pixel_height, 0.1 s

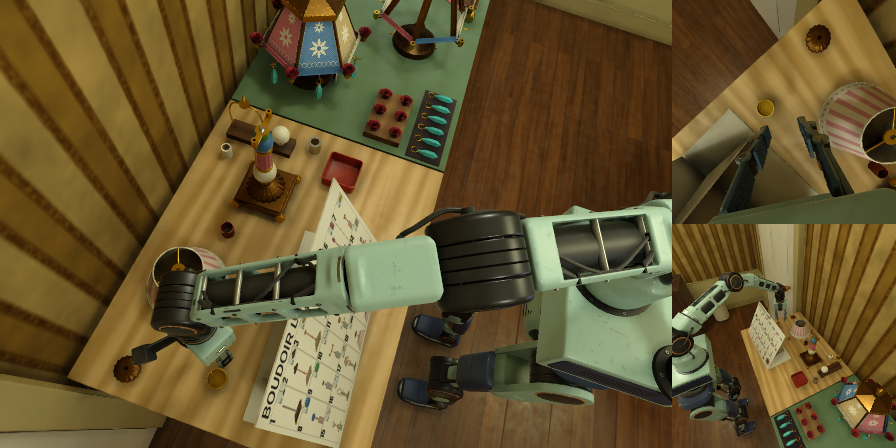R -136 823 127, -2 100 -3, -74 1 68, 49. Base. Camera 929, 10 90 42, 99 -11 0

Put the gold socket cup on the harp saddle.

R213366081503486498500
